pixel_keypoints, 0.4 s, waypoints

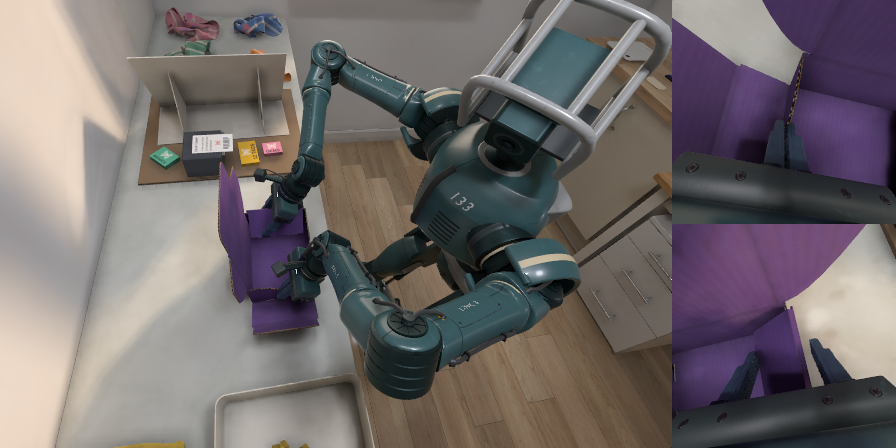R -185 -9 923, -58 53 61, -16 -81 56, 66. L -126 163 824, -57 54 62, -17 -81 56, 2. Base. Camera 815, 10 -58 -81

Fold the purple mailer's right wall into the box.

R452457524431512525429478519 L472566500446596498447605503 B500500500
